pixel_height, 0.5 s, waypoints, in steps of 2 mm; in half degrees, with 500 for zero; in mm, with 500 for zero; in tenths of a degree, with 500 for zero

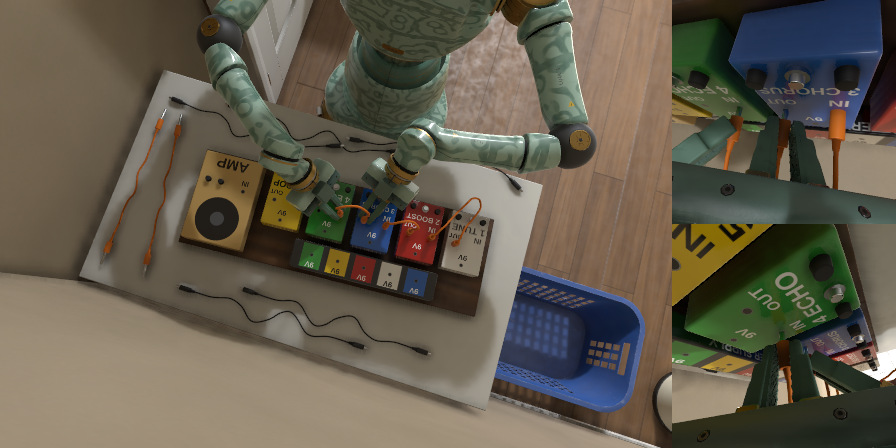R 3 1053 215, 51 77 -37, 60 -1 80, 13. L 72 1056 205, -47 67 -58, 77 -1 -63, 12. Base. Camera 1944, 0 98 17, 100 0 0

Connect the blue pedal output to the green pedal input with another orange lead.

R336212437501500501487 L366217434502500499488 B500500500
